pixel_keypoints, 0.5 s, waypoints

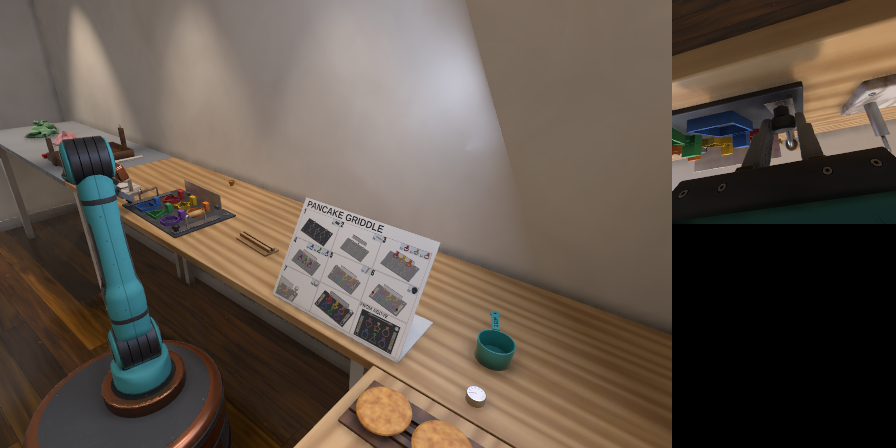R -889 -113 1690, 47 37 80, -76 -30 58, 28. Base. Camera 695, 3 -90 -43

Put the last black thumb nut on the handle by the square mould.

R267442500297463498290457503 B500500500
